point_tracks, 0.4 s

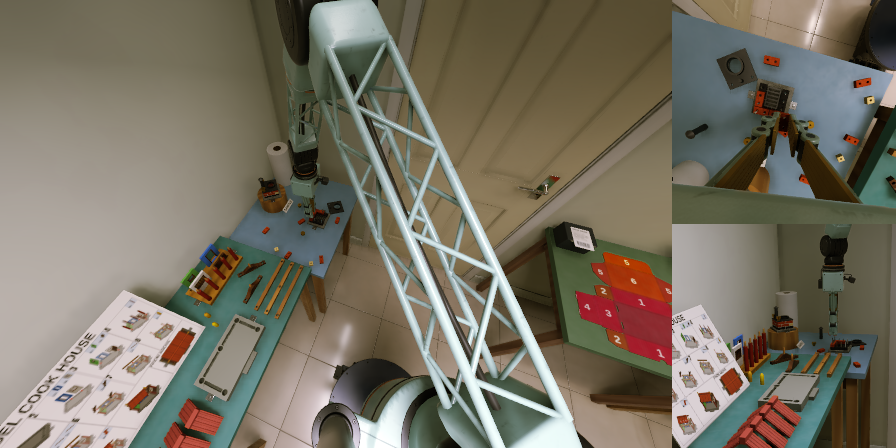R -117 -59 1066, -1 57 82, -24 80 -55, 16. Camera 944, 0 -57 -82
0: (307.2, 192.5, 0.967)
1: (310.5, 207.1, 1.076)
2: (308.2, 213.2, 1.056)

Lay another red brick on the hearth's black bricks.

0: (313.0, 196.1, 0.987)
1: (316.3, 210.9, 1.093)
2: (313.9, 215.5, 1.078)
